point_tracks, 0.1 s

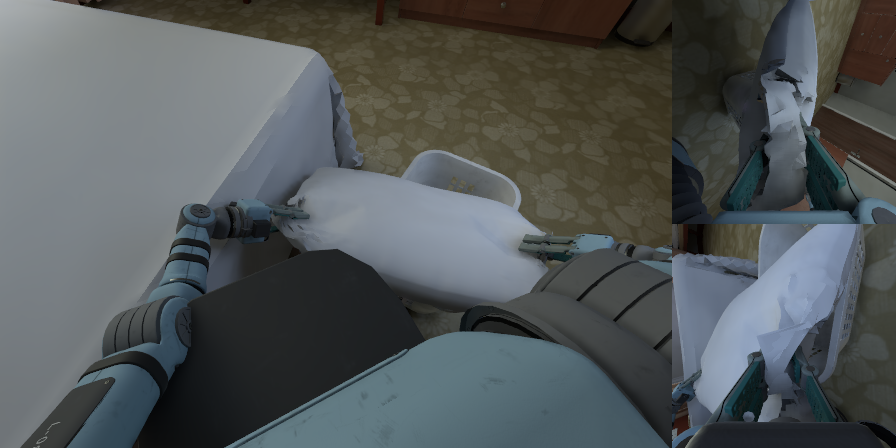R 464 56 717, -55 -8 83, 60 66 46, 18. L -92 -12 721, 72 -5 69, 25 -91 -34, 16. Head -26 57. Camera 1092, 0 -54 -84
0: (594.9, 255.0, 0.618)
1: (528.4, 241.5, 0.709)
2: (533.2, 251.6, 0.726)
10: (250.2, 220.3, 0.638)
11: (298.0, 211.1, 0.715)
12: (294.8, 224.7, 0.727)
head: (-0.449, 1.001)

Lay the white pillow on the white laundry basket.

0: (591.9, 252.6, 0.622)
1: (527.7, 239.4, 0.717)
2: (531.4, 247.3, 0.730)
10: (246.0, 222.0, 0.634)
11: (299.2, 206.2, 0.695)
12: (292.8, 235.7, 0.720)
head: (-0.448, 1.002)
